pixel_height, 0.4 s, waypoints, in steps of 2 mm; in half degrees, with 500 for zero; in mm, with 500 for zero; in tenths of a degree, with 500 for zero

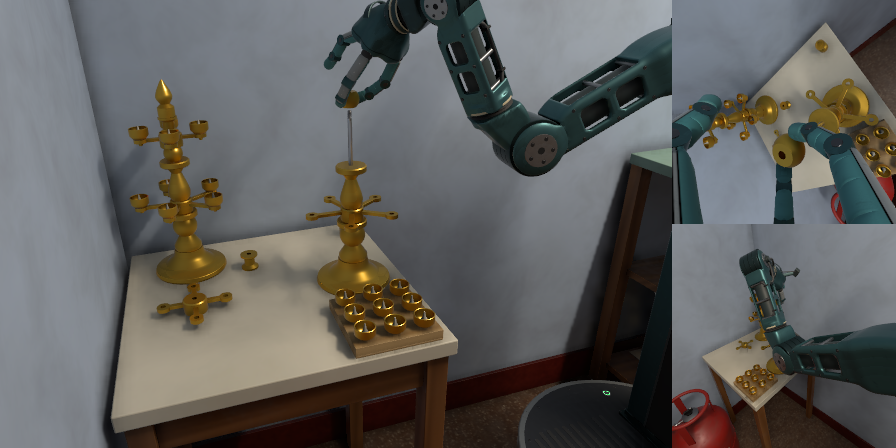R 22 162 933, -45 82 36, 47 56 -69, 70, tips 0 -78 152, 12 7 155, -32 19 153. Base. Camera 1252, -1 41 91, 100 3 0

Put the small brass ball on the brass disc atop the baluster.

R351119520499500500485t500500500i489494495m514492495 B500500500
